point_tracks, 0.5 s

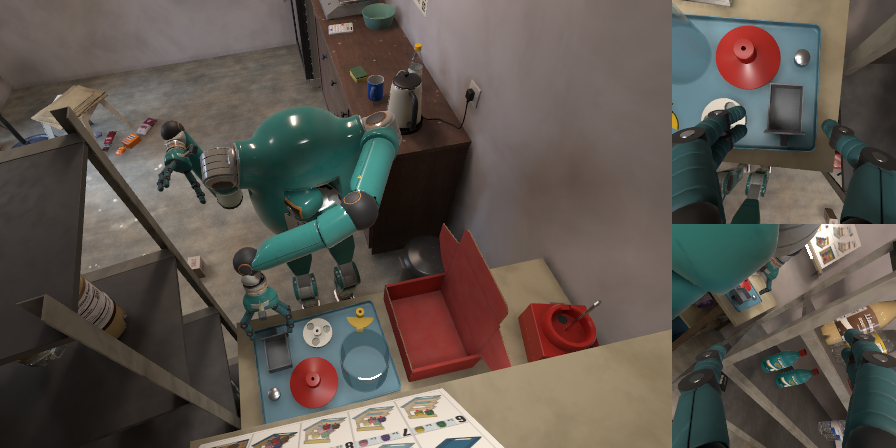R -459 -95 1132, 31 87 -38, -44 -22 -87, 126, tips 0 -75 146, 12 74 147, -12 74 147. L -180 293 1037, 15 86 49, -96 24 -12, 84, tips 0 51 145, 12 -50 147, -12 -50 147. Base. Camera 1132, -6 -59 -81
0: (177.0, 159.3, 1.177)
1: (201.1, 198.2, 1.196)
2: (162.4, 184.0, 1.069)
3: (0.000, -0.075, 0.146)
4: (0.012, 0.074, 0.147)
5: (-0.012, 0.074, 0.147)
10: (258.7, 296.1, 0.978)
11: (251.1, 334.3, 1.031)
12: (288.2, 324.0, 1.043)
13: (0.000, 0.051, 0.145)
14: (0.012, -0.050, 0.147)
15: (-0.012, -0.050, 0.147)
base: (0.000, 0.000, 0.000)

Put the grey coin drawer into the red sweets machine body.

0: (177.0, 159.3, 1.177)
1: (201.1, 198.2, 1.195)
2: (162.5, 184.0, 1.069)
10: (262.2, 306.9, 1.032)
11: (254.9, 342.8, 1.085)
12: (290.3, 332.6, 1.097)
13: (0.000, 0.052, 0.145)
